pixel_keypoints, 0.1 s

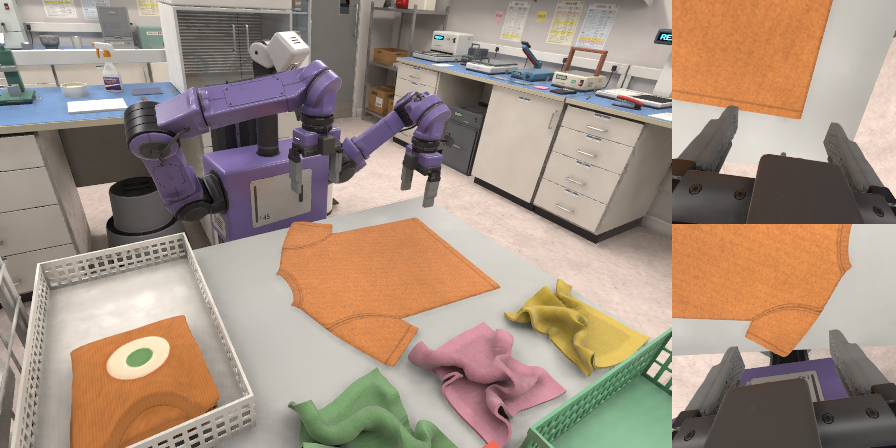R -46 -96 868, -5 86 51, -79 27 -54, 93. L 214 -81 1017, -5 86 51, -40 -48 78, 94. Base. Camera 1319, 5 -86 -51

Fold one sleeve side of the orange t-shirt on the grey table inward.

R480363513494430515461448509 L587389500569441497591466503 B500500500
